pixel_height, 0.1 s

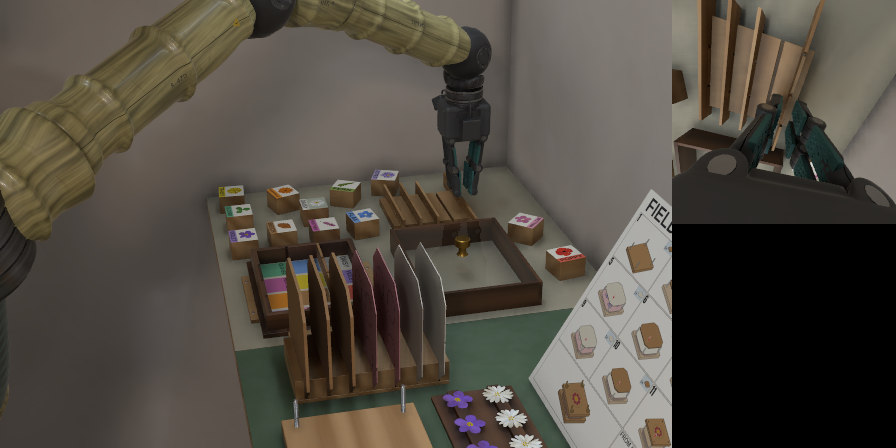R 193 764 1745, -1 100 -1, 98 1 18, 16. Base. Camera 832, -2 43 90, 100 4 0

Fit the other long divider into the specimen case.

R463183060501500499500 B500500500
